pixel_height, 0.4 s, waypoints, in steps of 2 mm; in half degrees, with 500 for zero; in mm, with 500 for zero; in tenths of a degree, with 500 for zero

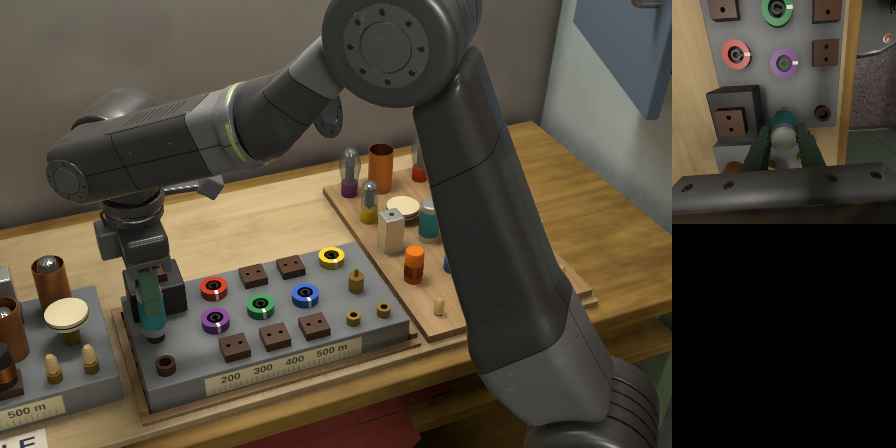R -217 654 748, 0 100 0, 40 0 -92, 29. Base. Camera 1575, 1 59 81, 100 -1 0

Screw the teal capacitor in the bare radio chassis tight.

R148295461500564500495 B500500500
